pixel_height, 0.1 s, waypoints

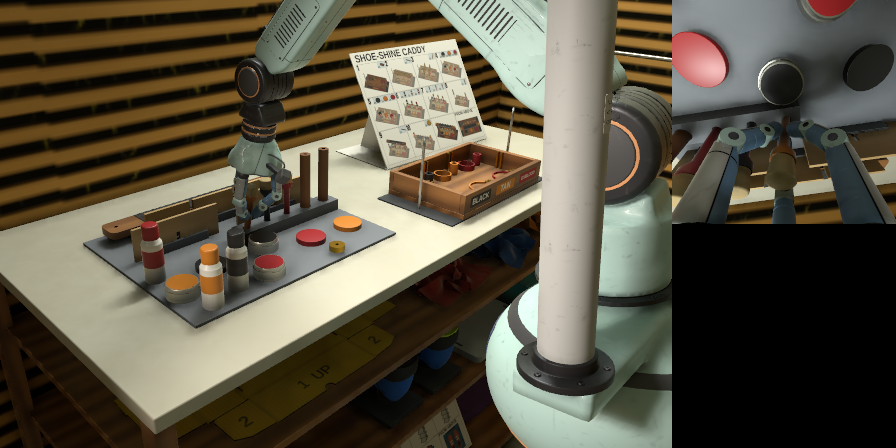R -151 462 1034, -15 99 9, -98 -14 -13, 7, tips 0 -10 145, 9 7 146, -10 6 146. Base. Camera 527, 1 43 91, 100 -2 0

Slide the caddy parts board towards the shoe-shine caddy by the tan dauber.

R273212065499500499493t500509495i486490490m515491491 B500500500
